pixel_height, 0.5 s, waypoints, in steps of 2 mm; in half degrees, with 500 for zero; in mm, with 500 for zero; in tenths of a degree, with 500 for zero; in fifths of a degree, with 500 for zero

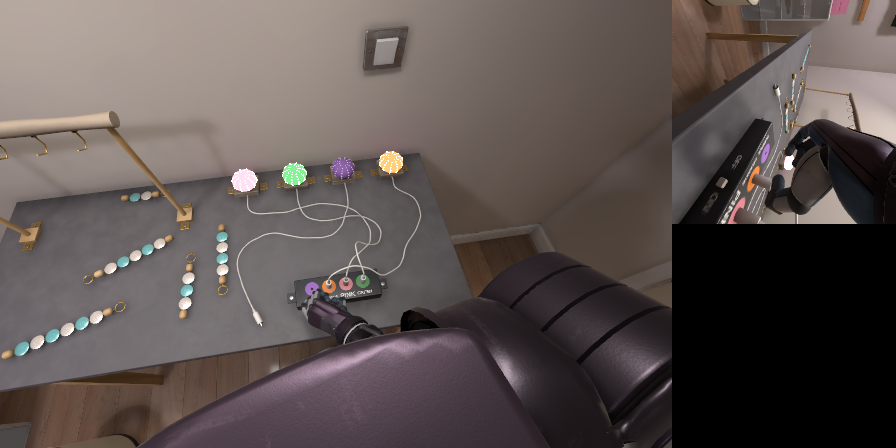R -24 660 178, 1 60 80, -100 -2 2, 16, tips 14 20 91, 14 59 91, 5 36 62, -8 33 55, -18 33 50. Base. Head -24 62. Camera 1532, 0 88 48, 100 0 0

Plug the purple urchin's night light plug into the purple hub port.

R310300438462486488499t500500500i500500500m500500500r500500500l499500499 B500500500
